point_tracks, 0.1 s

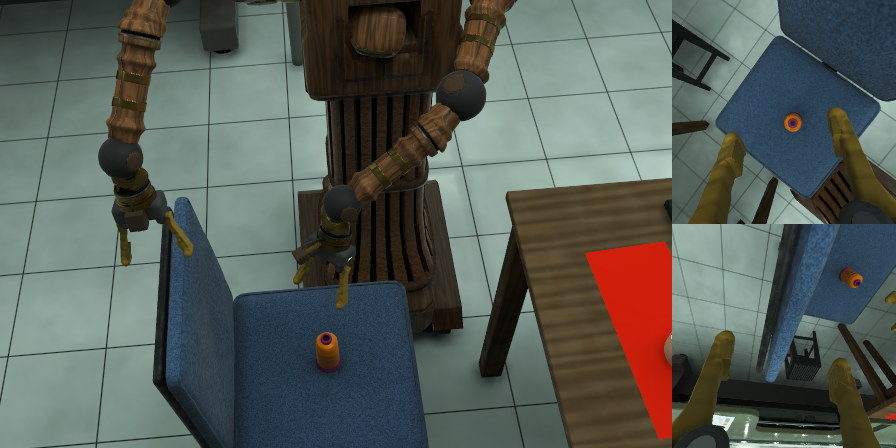R -325 52 1450, 15 78 61, 99 -14 -6, 100. L -31 132 1616, -21 81 55, -82 -45 36, 90. Camera 2183, -4 -58 -81
0: (136.0, 199.2, 1.377)
1: (123.8, 256.5, 1.454)
2: (188.2, 247.2, 1.447)
10: (331.7, 240.8, 1.550)
11: (297.8, 275.3, 1.635)
12: (341.9, 301.3, 1.596)

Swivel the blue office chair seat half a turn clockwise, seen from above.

0: (140.7, 208.8, 1.397)
1: (128.5, 264.8, 1.473)
2: (192.0, 255.7, 1.466)
10: (331.7, 240.8, 1.550)
11: (297.8, 275.4, 1.635)
12: (341.9, 301.3, 1.596)
